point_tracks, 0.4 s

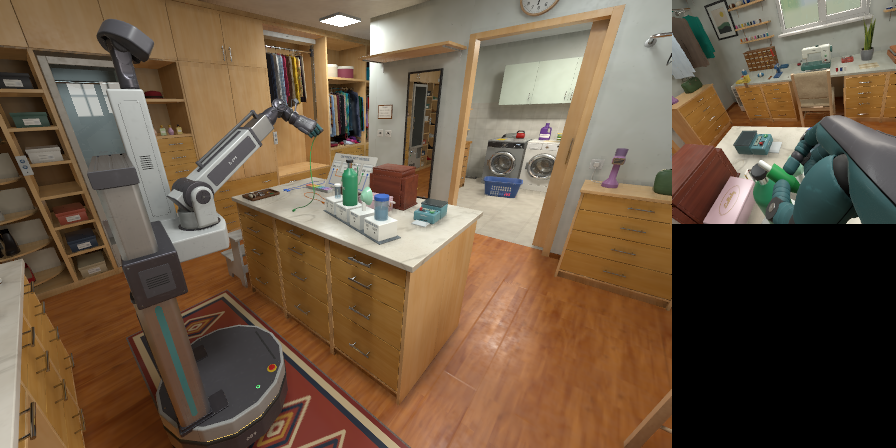R -85 -459 1403, 51 36 78, 71 32 -62, 0, tips 18 38 105, 19 59 103, 7 32 70, -8 29 64, -17 30 56. Base. Camera 1475, -3 -92 -39
0: (304.2, 117.8, 1.309)
1: (317.0, 133.0, 1.409)
2: (319.6, 133.5, 1.397)
3: (0.018, 0.038, 0.105)
4: (0.019, 0.059, 0.103)
5: (0.007, 0.032, 0.070)
6: (-0.008, 0.029, 0.064)
7: (-0.017, 0.030, 0.056)
base: (0.000, 0.000, 0.000)

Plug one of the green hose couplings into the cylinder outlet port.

0: (312.7, 127.6, 1.273)
1: (324.4, 145.2, 1.368)
2: (327.0, 145.8, 1.355)
3: (0.022, 0.064, 0.081)
4: (0.024, 0.037, 0.086)
5: (0.007, 0.032, 0.069)
6: (-0.008, 0.029, 0.062)
7: (-0.016, 0.031, 0.057)
